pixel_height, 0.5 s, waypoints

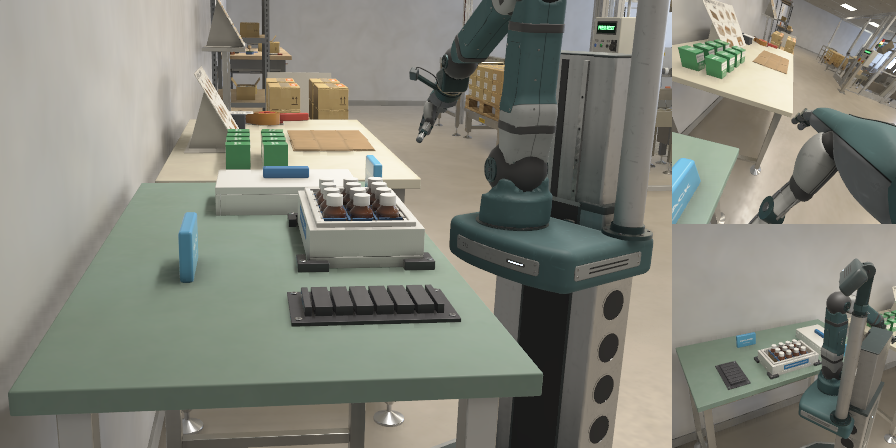R 208 273 1855, -34 94 6, 17 0 99, 96, tips 15 -32 110, 21 126 111, 4 126 112. Base. Camera 393, 0 26 97, 100 -2 0

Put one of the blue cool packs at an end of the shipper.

R419137120500500500500t500500499i500500500m500500501 B528503637
